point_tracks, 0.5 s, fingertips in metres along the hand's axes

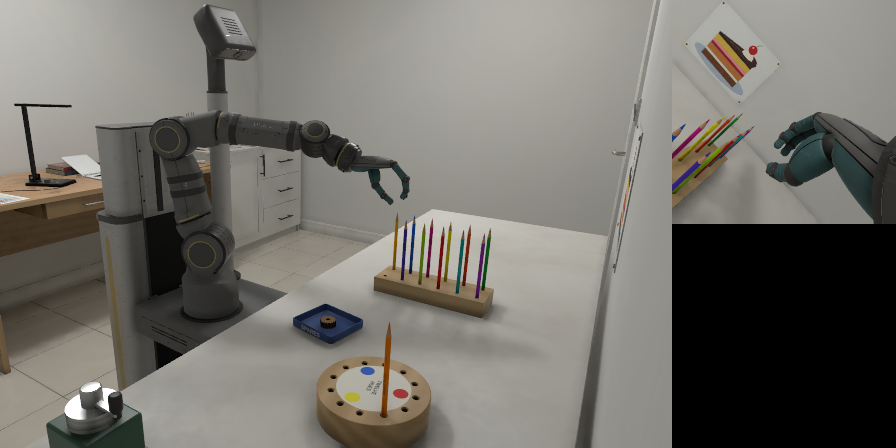R 128 -58 1013, 44 90 6, 81 -36 -46, 19, tips 13 24 104, 20 56 105, 5 55 105. Base. Camera 1252, 3 -96 -28
0: (370.7, 144.5, 1.006)
1: (387.2, 199.3, 1.022)
2: (403.3, 192.1, 1.004)
3 thumb: (0.013, 0.024, 0.104)
4 index: (0.020, 0.056, 0.105)
5 middle: (0.005, 0.055, 0.105)
base: (0.000, 0.000, 0.000)

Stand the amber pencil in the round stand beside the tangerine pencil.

0: (374.2, 149.1, 1.117)
1: (387.8, 198.5, 1.140)
2: (403.0, 192.1, 1.126)
3 thumb: (0.013, 0.023, 0.104)
5 middle: (0.005, 0.056, 0.105)
